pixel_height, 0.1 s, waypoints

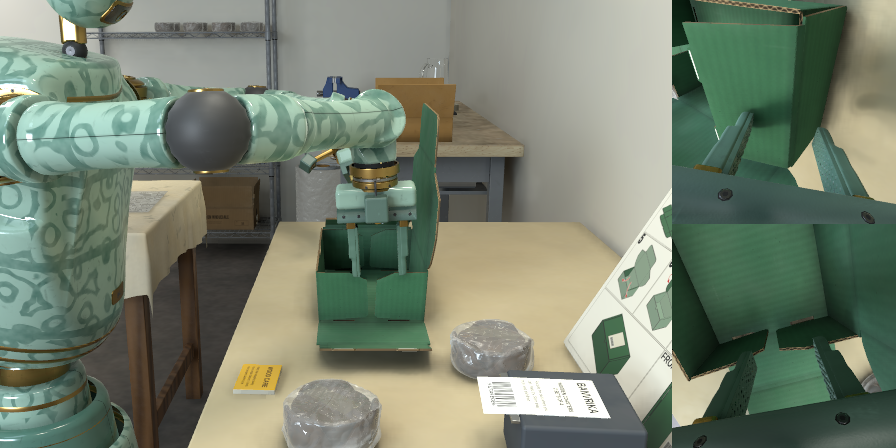R 61 330 1041, 6 100 2, 100 -6 -4, 55. L 63 319 1291, 26 80 -54, 21 50 84, 58. Base. Camera 418, 0 25 97, 100 0 0

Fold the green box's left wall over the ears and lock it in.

R378274075499500501501 L373218097500500500500 B500500500
